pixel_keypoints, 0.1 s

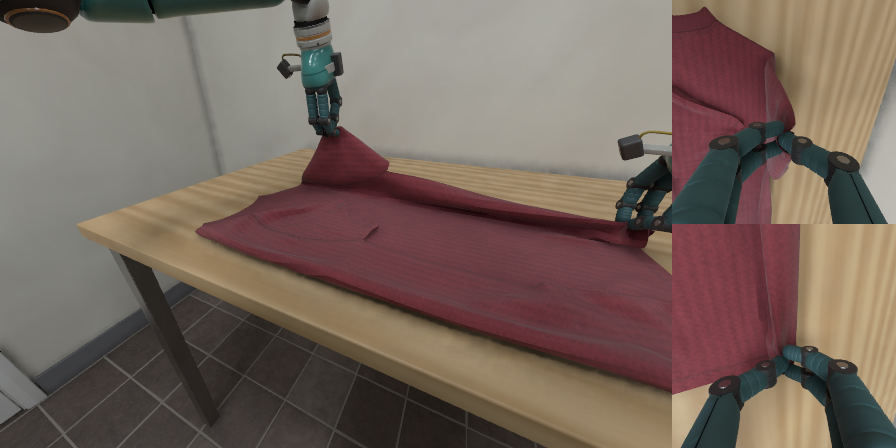R 452 -4 361, 16 64 75, 40 -74 54, 0, tips 0 -4 142, 12 7 145, -12 7 145. L -9 -201 507, 17 66 74, 39 -73 56, 0, tips 0 3 141, 12 -8 145, -12 -7 144. Base. Head 26 29. Camera 218, 0 -88 -48

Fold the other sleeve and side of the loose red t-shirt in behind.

R868392504t500521487i500481490m500481490 L482261501t500480488i500521489m500517491 B499500500
